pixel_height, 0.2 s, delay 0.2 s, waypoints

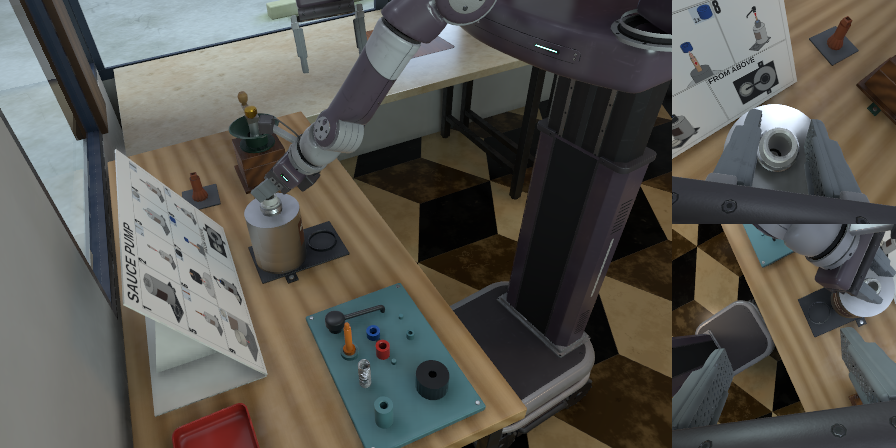R -33 366 867, 9 93 -36, -99 5 -13, 94. L -179 566 777, -67 67 31, 42 0 91, 39. Base. Camera 743, -5 65 76, 100 8 0

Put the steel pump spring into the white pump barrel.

R333060377501499501500 L279190187500500500500 B500501500
